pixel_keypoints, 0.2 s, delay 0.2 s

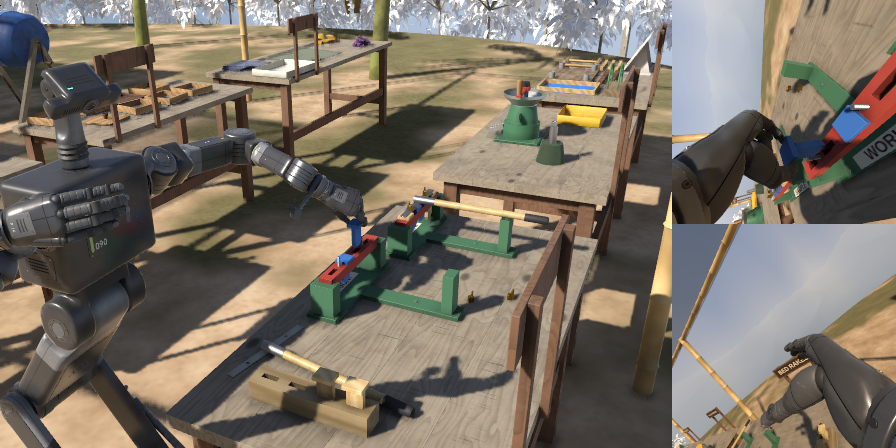R -366 -47 1004, 68 -30 67, 70 -1 -72, 96, tips 15 -12 123, 21 106 124, 4 106 125, -13 107 122, -28 104 102. L 54 -5 1816, 31 48 82, -88 -17 44, 20, tips 15 -23 124, 15 -71 125, 6 -45 63, -10 -43 56, -22 -42 51. Base. Camera 945, -2 -91 -41

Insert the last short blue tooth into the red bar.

R187488500 L505468503514499501521502505t501484496i502516496m500501501r500500500l500500500
